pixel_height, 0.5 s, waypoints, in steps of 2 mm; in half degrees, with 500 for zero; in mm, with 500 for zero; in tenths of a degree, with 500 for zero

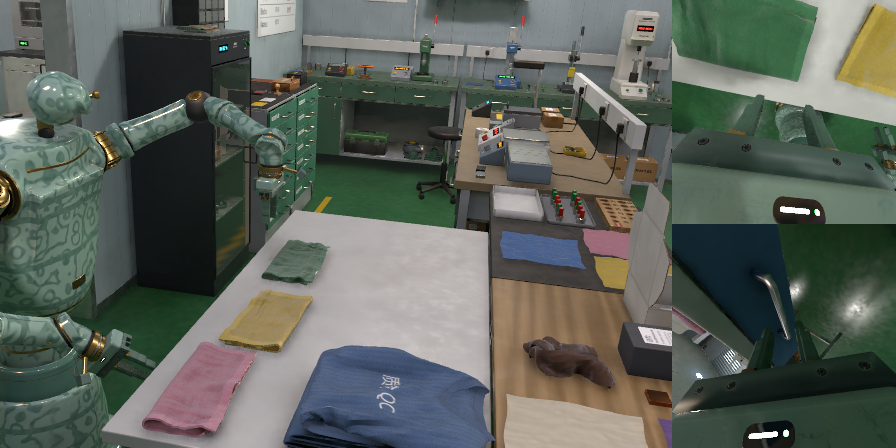R -404 863 1337, 77 58 28, -63 77 13, 30. L -159 620 1766, -1 100 -1, -21 -1 -98, 54. Base. Camera 1599, 2 34 94, 100 -5 0

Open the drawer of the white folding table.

R168378351499500500500 L268216489500500500500 B500500500
